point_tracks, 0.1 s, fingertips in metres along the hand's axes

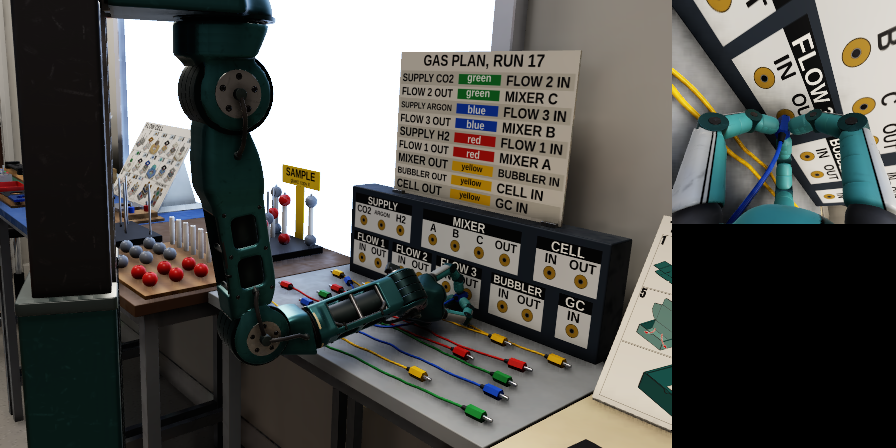R 246 142 1271, 77 0 64, 59 -40 -70, 14, tips 0 -15 137, 13 7 136, -14 8 137. Base. Camera 456, 3 -97 -22
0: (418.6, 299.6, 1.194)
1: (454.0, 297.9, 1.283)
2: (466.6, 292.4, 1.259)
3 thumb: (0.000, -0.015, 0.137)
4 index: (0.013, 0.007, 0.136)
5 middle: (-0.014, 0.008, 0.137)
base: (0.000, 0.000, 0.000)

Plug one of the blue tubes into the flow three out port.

0: (419.0, 299.4, 1.194)
1: (456.9, 296.7, 1.279)
2: (464.3, 293.4, 1.264)
3 thumb: (0.000, -0.002, 0.127)
4 index: (-0.004, -0.003, 0.122)
5 middle: (0.002, -0.001, 0.122)
